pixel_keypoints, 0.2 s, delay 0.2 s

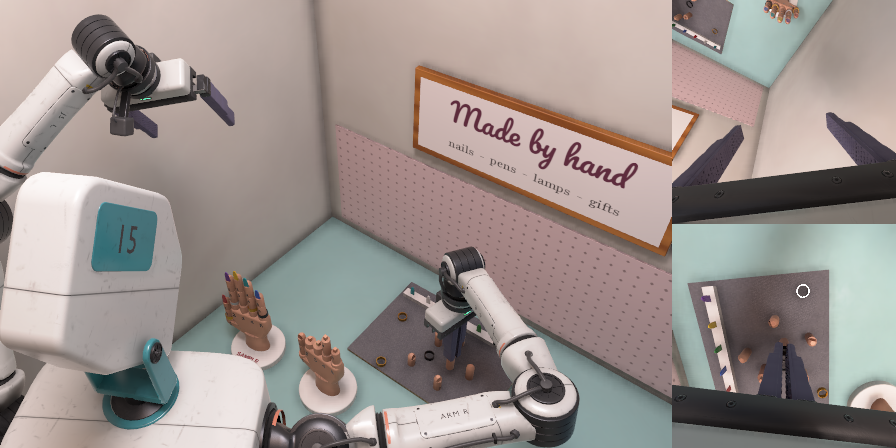R 240 264 1240, 6 73 68, -81 44 -40, 6. L -247 -171 1017, 19 22 96, -98 12 17, 128. Base. Camera 1930, -6 -73 -68

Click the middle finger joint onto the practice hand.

R602603471601656474598666471 L320303500 B500500500
